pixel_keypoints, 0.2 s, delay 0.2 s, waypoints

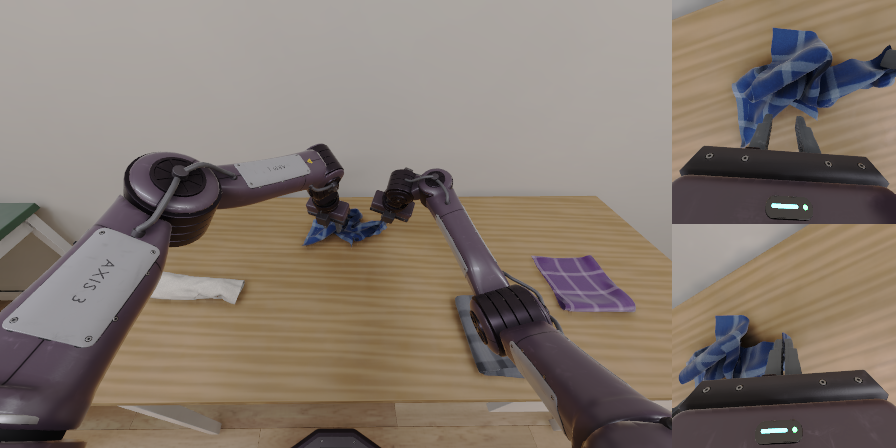R 156 -17 793, 0 34 94, 94 33 -12, 2. L -10 6 772, 11 50 86, 91 29 -29, 33. Base. Head 0 45. Camera 1443, 0 -70 -71

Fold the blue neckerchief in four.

R569471507545488497553494506 L495475494507507500494502495 B500501500 E500500
